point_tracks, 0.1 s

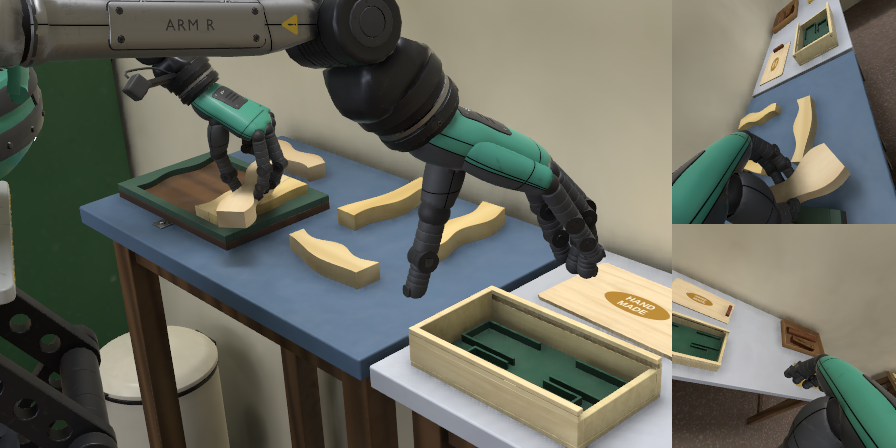R 113 30 804, 8 91 42, 96 -18 22, 96, tips 15 -12 123, 21 106 124, 4 106 125, -13 107 122, -28 104 102. L -113 -49 1469, 11 89 45, -93 -6 35, 19, tips 15 -29 124, 24 -62 126, 6 -63 125, -10 -42 56, -22 -41 51. Base. Camera 638, -8 -91 -41
0: (488.8, 106.3, 0.755)
1: (416.4, 280.8, 0.791)
2: (565.9, 249.6, 0.817)
3: (0.015, -0.012, 0.123)
4: (0.021, 0.106, 0.124)
5: (0.004, 0.106, 0.125)
6: (-0.013, 0.107, 0.122)
7: (-0.028, 0.104, 0.102)
10: (234.7, 99.7, 1.415)
11: (235.2, 184.6, 1.476)
12: (262.0, 186.1, 1.462)
13: (0.015, -0.029, 0.124)
14: (0.024, -0.062, 0.126)
15: (0.006, -0.063, 0.125)
16: (-0.010, -0.042, 0.056)
17: (-0.022, -0.041, 0.051)
base: (0.000, 0.000, 0.000)

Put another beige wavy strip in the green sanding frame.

0: (489.2, 106.4, 0.754)
1: (416.8, 281.0, 0.791)
2: (566.5, 249.8, 0.817)
10: (218.8, 87.2, 1.467)
11: (227.1, 168.9, 1.527)
12: (240.8, 171.3, 1.514)
13: (0.017, -0.048, 0.118)
14: (0.022, -0.052, 0.121)
15: (0.005, -0.055, 0.121)
16: (-0.011, -0.044, 0.055)
17: (-0.021, -0.041, 0.051)
